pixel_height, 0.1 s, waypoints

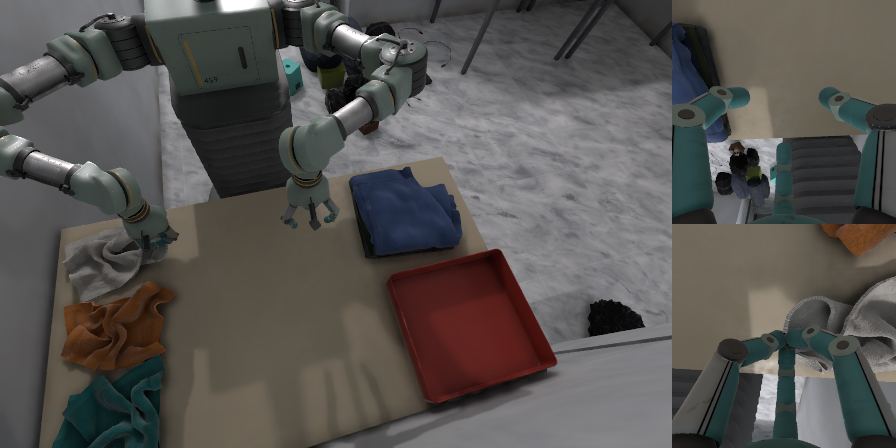R -404 807 341, 1 100 0, -98 1 18, 4, tips 0 -6 146, 10 6 144, -9 9 145. L -30 699 372, 0 100 0, -75 0 -66, 75, tips 0 46 147, 39 -22 146, -39 -23 147. Base. Camera 897, 4 90 44, 100 -5 0

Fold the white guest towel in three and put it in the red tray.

R167234116501506501521t500525482i474485479m528480475 L308212197500500500501t500500500i500500500m500500500 B500500500
